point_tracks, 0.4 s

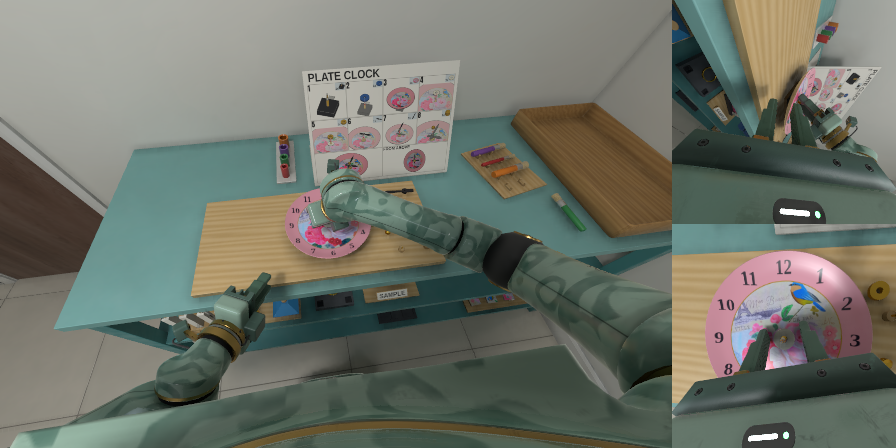R -19 -16 642, -16 15 98, 93 -30 20, 42. L -147 123 523, 25 -46 85, 14 -85 -50, 20. Base. Head -8 56. Camera 581, 0 -56 -83
0: (335.3, 206.2, 0.525)
1: (315.9, 220.2, 0.636)
2: (339.1, 212.9, 0.649)
10: (227.4, 331.3, 0.421)
11: (263.1, 275.8, 0.513)
12: (263.2, 290.2, 0.534)
base: (0.000, 0.000, 0.000)
head: (-0.137, 0.973)

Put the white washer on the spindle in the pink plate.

0: (335.2, 197.7, 0.504)
1: (315.2, 213.8, 0.614)
2: (339.3, 206.3, 0.627)
10: (227.4, 331.2, 0.422)
11: (263.1, 275.8, 0.514)
12: (263.2, 290.1, 0.534)
